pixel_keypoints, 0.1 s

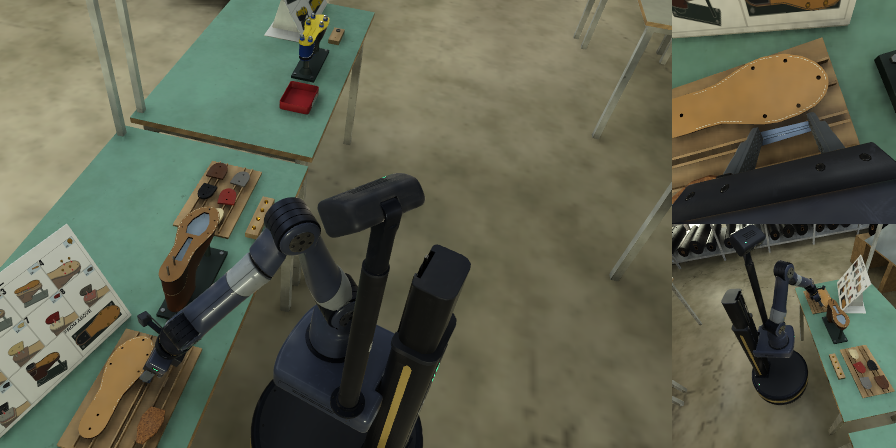R -449 342 1406, -53 50 68, 24 -69 69, 63. Base. Camera 1318, 8 -69 -72

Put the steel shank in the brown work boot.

R333678495309725497323685494 B500500500
